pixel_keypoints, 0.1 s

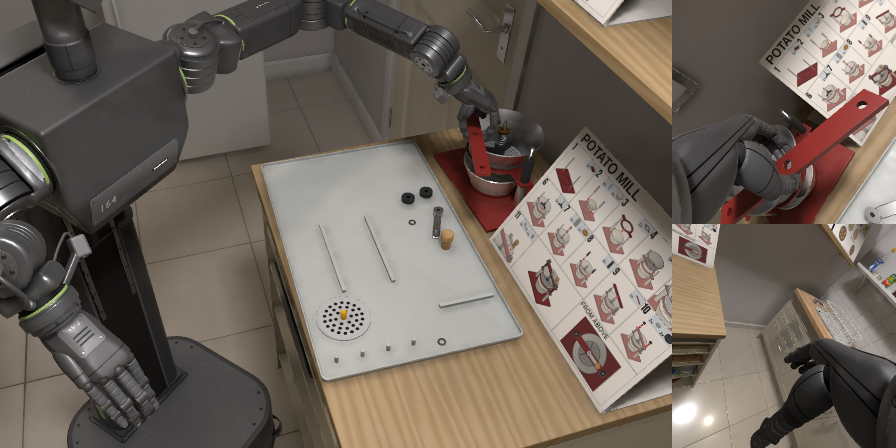R -257 190 792, -1 71 70, 84 39 -38, 81, tips 13 -10 103, 18 89 104, 3 90 105, -11 90 102, -24 88 86. L 276 -180 1330, 0 72 70, -100 0 0, 23, tips 12 -23 104, 20 -58 105, 5 -58 105, -9 -36 47, -19 -35 42. Base. Camera 1012, 0 -71 -70

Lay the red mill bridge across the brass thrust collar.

L665262514648342512662339515t502482494i498510497m500509497r500500500l500500500 B500500500
